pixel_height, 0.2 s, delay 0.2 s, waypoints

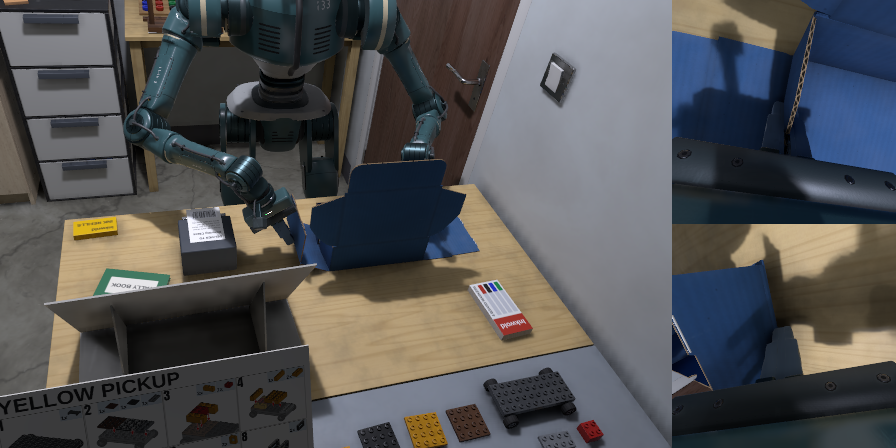R -8 879 936, 50 86 2, -83 49 -28, 0. L 308 908 1014, 12 90 -42, -96 0 -26, 3. Base. Camera 926, 8 66 75, 99 -12 0

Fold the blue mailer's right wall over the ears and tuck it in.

R307230068496497485501 L411240002502500500497 B499500500
